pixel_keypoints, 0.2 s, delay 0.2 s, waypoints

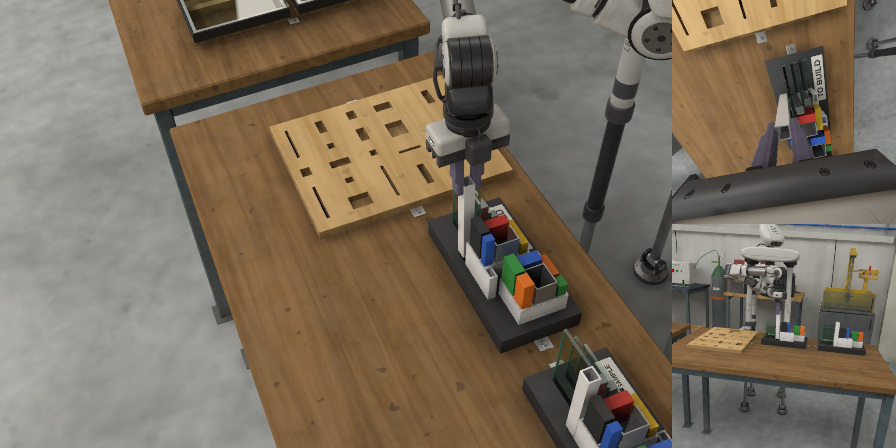R 198 -62 1228, 10 68 73, 94 -31 16, 18. Base. Camera 1071, -8 -66 -74

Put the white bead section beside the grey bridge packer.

R634356505626448506638443504 B500500500
